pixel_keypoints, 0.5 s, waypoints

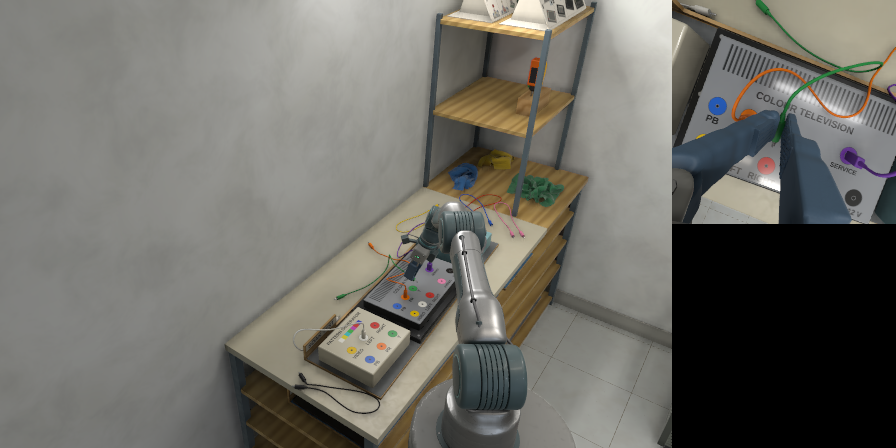R 254 172 1931, -29 74 60, 49 -43 76, 8. Base. Camera 1325, -2 -83 -55

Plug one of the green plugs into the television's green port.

R595542494573574499576570495 B500500500
